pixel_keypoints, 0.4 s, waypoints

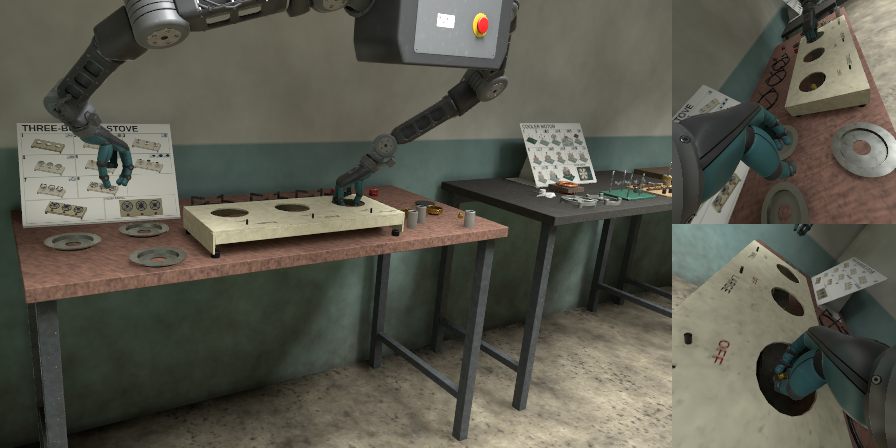R 37 -46 1767, -6 96 29, -97 1 -23, 7, tips 15 36 124, 24 57 125, 6 57 125, -10 43 56. L -531 -102 1386, -5 96 27, -47 21 -86, 27, tips 15 -26 125, 24 -68 125, 6 -68 125, -10 -40 66. Base. Camera 490, 6 -96 -27

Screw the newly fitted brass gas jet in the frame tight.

R514419500513477496508476502t502515495i499493498m500494497r500499500 L277360500273437502286433497t500500500i500500500m500500500r500500500 B500500500
